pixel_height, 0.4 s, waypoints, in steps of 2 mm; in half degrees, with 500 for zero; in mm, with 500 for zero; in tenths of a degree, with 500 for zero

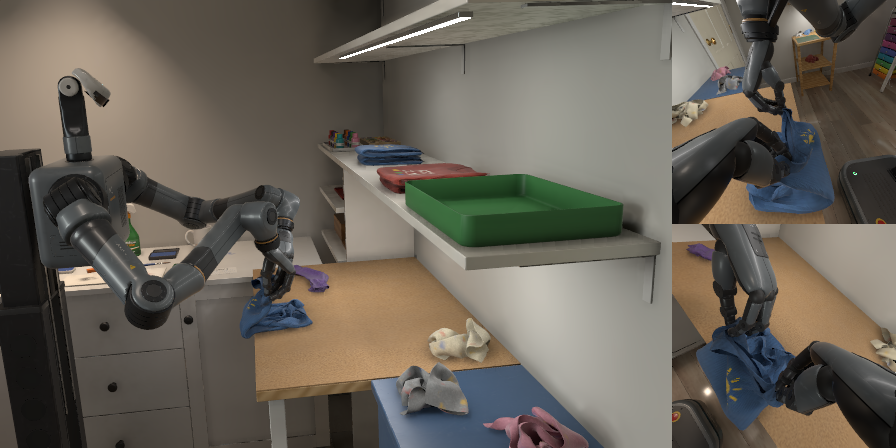R -198 519 1531, -40 92 -3, 81 37 45, 0, tips 16 47 122, 24 57 124, 6 58 125, -13 51 121. L -215 518 1676, -40 92 -3, -39 -13 91, 1, tips 15 -50 121, 25 -65 125, 6 -70 123, -14 -63 121. Base. Camera 1463, -1 22 98, 100 4 0

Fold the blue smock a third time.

R278297462498500524500t505526486i499483492m500488495r500500500 L276280462499500524499t505476487i498519494m500505499r500500500 B500500500
